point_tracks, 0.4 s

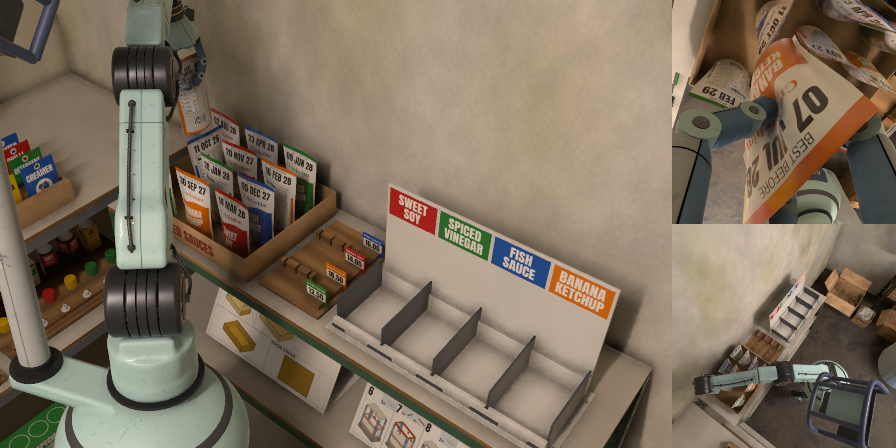R -324 -316 1648, 13 77 62, 76 33 -57, 9, tips 0 -14 147, 9 7 147, -11 5 147. Base. Camera 1146, -1 -77 -64
0: (174.0, 29.4, 1.573)
1: (184.3, 78.6, 1.656)
2: (192.8, 81.5, 1.640)
3: (0.000, -0.014, 0.147)
4: (0.009, 0.007, 0.147)
5: (-0.011, 0.005, 0.147)
base: (0.000, 0.000, 0.000)

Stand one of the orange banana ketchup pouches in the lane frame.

0: (201.6, 38.6, 1.508)
1: (212.0, 89.8, 1.589)
2: (218.9, 91.6, 1.578)
3: (0.000, -0.006, 0.144)
4: (0.001, 0.001, 0.143)
5: (-0.001, 0.001, 0.142)
